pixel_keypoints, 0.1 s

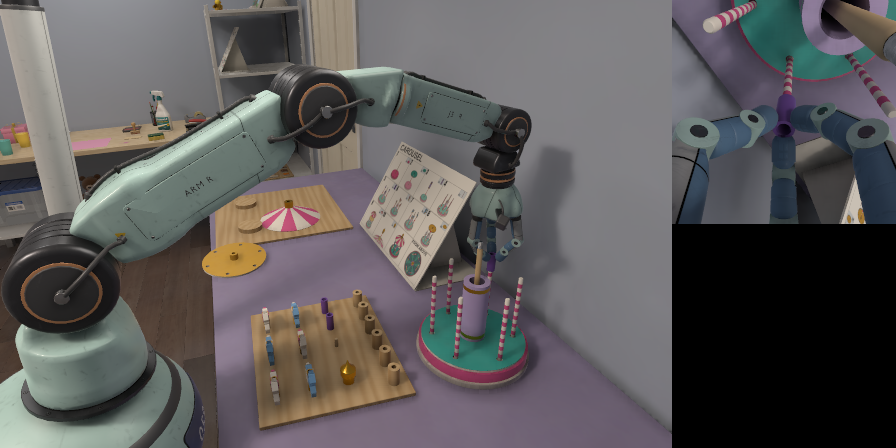R 310 56 852, 12 88 46, -74 -23 63, 13, tips 0 -14 147, 12 7 147, -14 8 147. Base. Camera 616, -5 -90 -42

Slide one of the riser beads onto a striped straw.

R657472509661555511648549507t500501500i498499499m501499500 B500500500
